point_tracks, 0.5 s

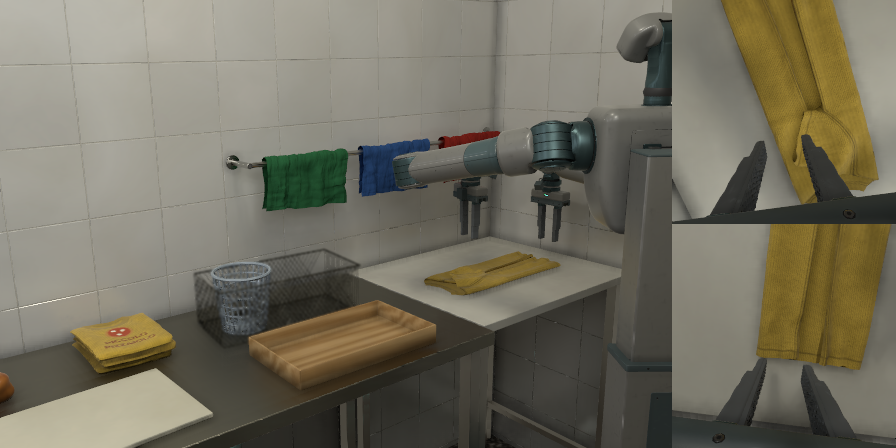R 745 44 2314, 2 97 24, -58 -18 79, 46. L 451 31 2230, 3 97 24, 43 21 -88, 46. Base. Camera 710, -2 -97 -24
0: (549.0, 202.2, 2.286)
1: (555.1, 237.5, 2.288)
2: (539.4, 233.9, 2.340)
10: (469.2, 197.3, 2.200)
11: (474.5, 234.3, 2.200)
12: (462.5, 230.0, 2.259)
base: (0.000, 0.000, 0.000)

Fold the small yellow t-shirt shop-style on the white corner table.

0: (530.2, 203.8, 2.267)
1: (537.0, 239.2, 2.271)
2: (520.7, 235.8, 2.320)
10: (452.8, 200.1, 2.160)
11: (458.8, 237.7, 2.161)
12: (445.7, 233.5, 2.216)
base: (0.010, -0.012, -0.066)
